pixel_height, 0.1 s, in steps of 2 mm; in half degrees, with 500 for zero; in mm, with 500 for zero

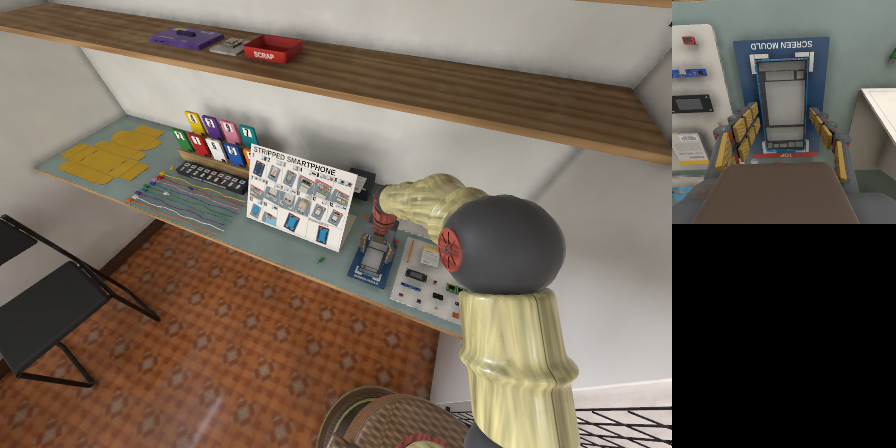R 143 767 463, 0 100 1, -92 0 38, 82. Camera 1609, 0 79 61, 100 0 0

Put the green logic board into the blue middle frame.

R375250424500500500500
